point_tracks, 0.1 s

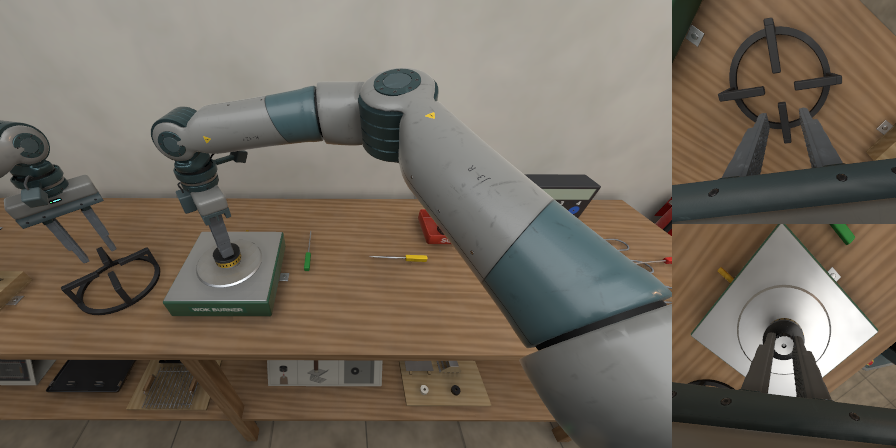R -249 51 615, 0 76 65, 57 53 -62, 23. L -549 61 633, 0 76 65, -71 45 -54, 42. Base. Head -15 40. Camera 546, 0 -76 -65
0: (207.6, 202.4, 0.537)
1: (220.4, 240.3, 0.629)
2: (226.7, 251.6, 0.602)
10: (62.8, 207.6, 0.556)
11: (79.6, 256.3, 0.616)
12: (111.5, 242.7, 0.650)
base: (0.000, 0.000, 0.000)
head: (-0.255, 0.702)

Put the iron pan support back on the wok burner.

0: (207.9, 202.3, 0.537)
1: (220.3, 241.3, 0.626)
2: (227.5, 250.6, 0.604)
10: (62.8, 207.6, 0.555)
11: (79.6, 256.3, 0.616)
12: (111.5, 242.7, 0.650)
head: (-0.254, 0.701)
